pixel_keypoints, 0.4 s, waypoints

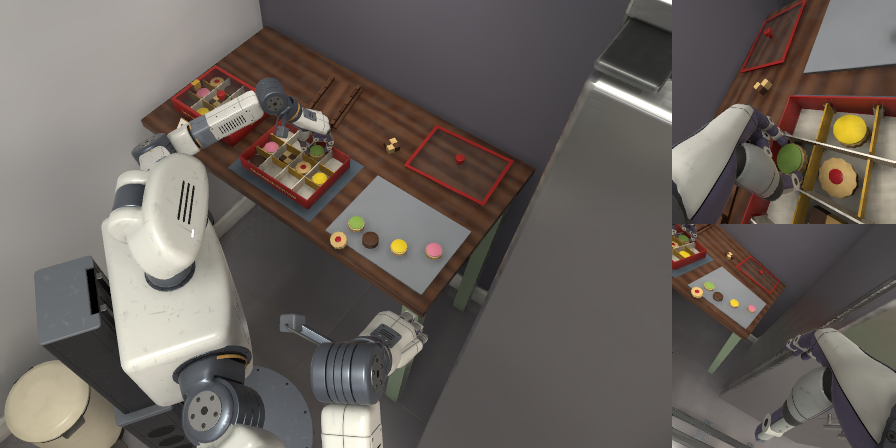R 66 201 870, 2 55 83, 58 -68 44, 96, tips 15 -12 123, 21 106 124, 4 106 125, -13 107 122, -28 104 102. L -53 -208 1568, 1 56 83, -99 10 -5, 24, tips 16 -20 124, 15 -73 125, 7 -44 66, -10 -42 59, -22 -40 54. Base. Camera 1238, -1 -55 -83

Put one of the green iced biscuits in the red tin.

R546646500 L478341500474388500487386500t500499500i500501500m500501500r500500500l500500500 B500500500
